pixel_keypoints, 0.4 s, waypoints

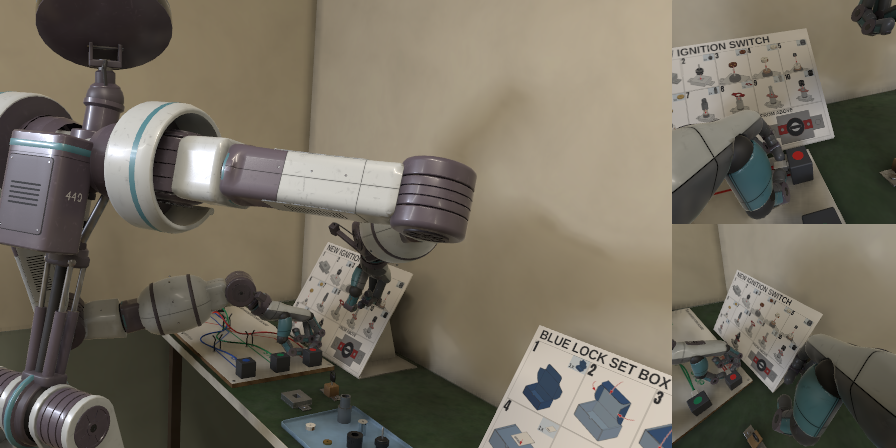R 50 206 1627, -36 90 26, 53 -3 85, 9, tips 24 37 133, 26 79 135, 9 54 93. L -76 346 1812, 32 94 -7, -80 23 -56, 2, tips 19 -43 132, 27 -75 134, 9 -56 79. Base. Camera 1481, 6 -98 -17

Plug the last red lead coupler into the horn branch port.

R539561500t500500500i500499500m500500500 L456627502465695500474689503t500504500i500497500m500500500 B500500500
